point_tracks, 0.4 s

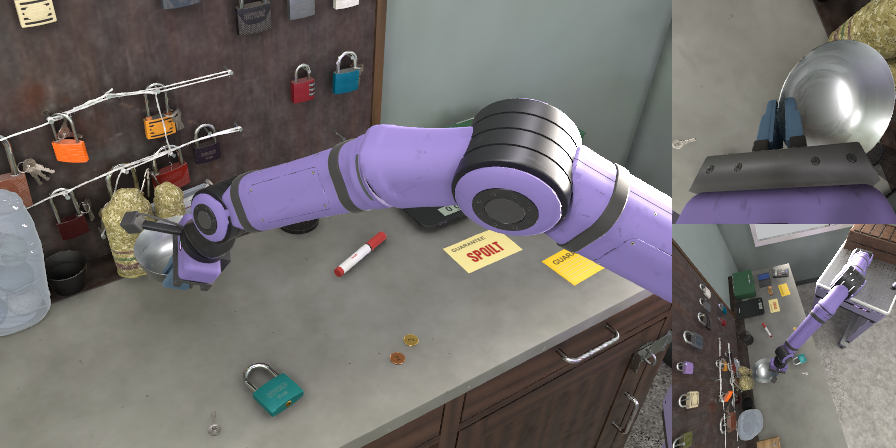R -239 80 1093, -50 53 69, -13 -83 54, 8. Camera 876, 1 -78 -63
0: (206.8, 235.1, 1.011)
1: (176.7, 284.1, 1.086)
2: (176.5, 268.1, 1.101)

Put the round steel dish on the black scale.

0: (265.2, 203.1, 1.030)
1: (233.7, 248.3, 1.113)
2: (234.8, 236.8, 1.124)
